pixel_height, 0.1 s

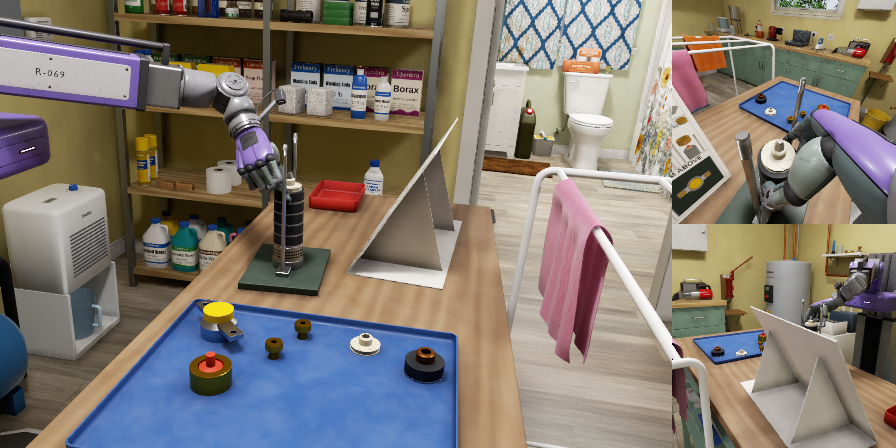R -79 333 1087, 53 85 2, 4 0 -100, 37, tips 15 9 122, 16 86 123, 6 36 87, -9 32 78, -19 32 71. Base. Camera 503, 2 34 94, 100 -5 0

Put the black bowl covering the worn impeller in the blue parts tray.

R286190170500500500496t500503500i499492500m500500500r501499498l501500500 B500500500
